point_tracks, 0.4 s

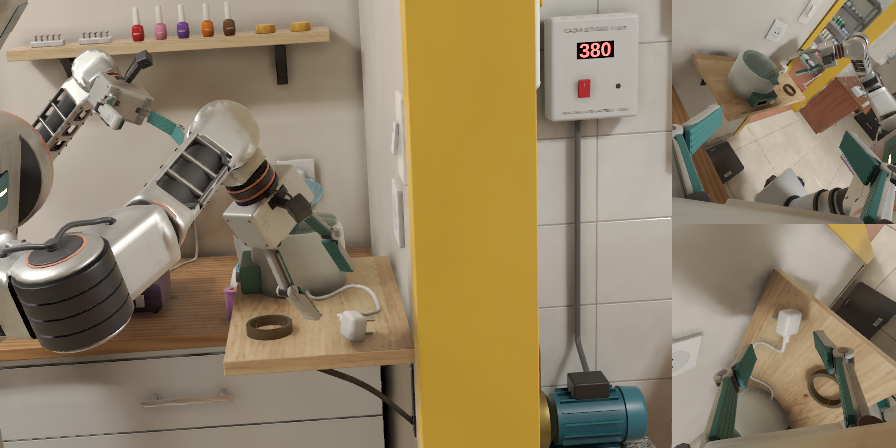R -14 83 1419, 48 71 51, -52 70 -48, 78. L -320 -156 1849, 54 51 -67, -68 -19 -70, 144. Camera 527, -6 -96 -26
0: (279.5, 221.0, 1.358)
1: (343.3, 257.9, 1.443)
2: (305.3, 310.7, 1.396)
10: (126.0, 105.0, 1.929)
11: (115.4, 122.5, 1.792)
12: (190.2, 145.8, 1.907)

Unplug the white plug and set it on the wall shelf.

0: (250.4, 180.5, 1.339)
1: (317.5, 222.3, 1.422)
2: (283.8, 273.4, 1.364)
10: (126.0, 105.1, 1.929)
11: (115.4, 122.7, 1.792)
12: (190.2, 145.9, 1.907)
